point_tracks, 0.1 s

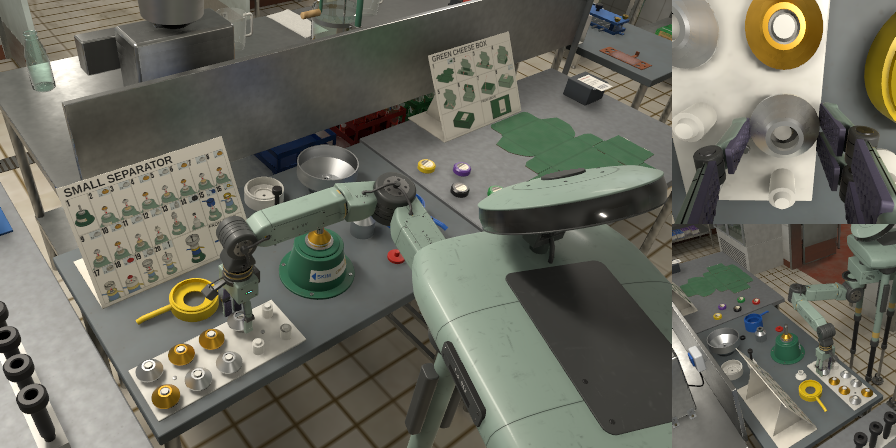R -222 214 1391, -8 76 65, -62 -55 57, 56. Base. Camera 1130, 8 -76 -65
0: (237.6, 279.5, 1.313)
1: (248.0, 326.3, 1.370)
2: (230.5, 305.3, 1.413)
base: (0.000, 0.000, 0.000)

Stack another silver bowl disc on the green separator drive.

0: (242.3, 262.8, 1.296)
1: (252.2, 310.4, 1.353)
2: (235.2, 290.5, 1.394)
